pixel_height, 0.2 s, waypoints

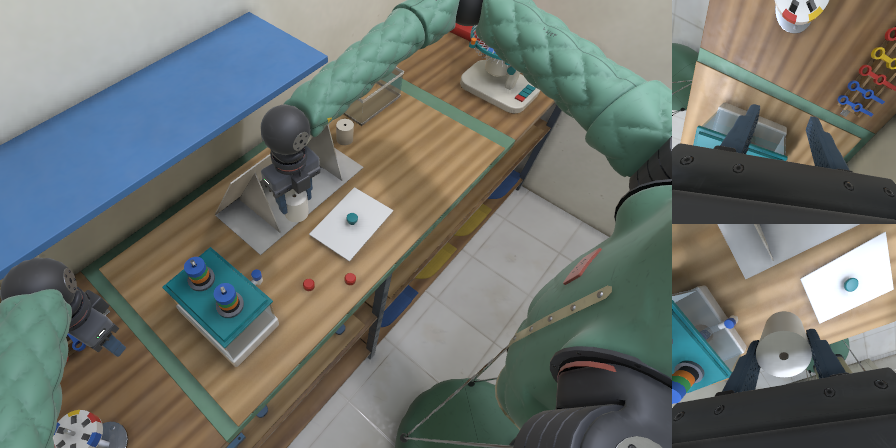R -91 762 585, 0 100 0, 79 0 61, 53. L -419 770 275, 0 100 0, -88 0 48, 57. Base. Camera 1021, 0 82 57, 100 0 0

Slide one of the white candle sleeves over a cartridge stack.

R272208272500498500489 L103339251500500500500 B500500500
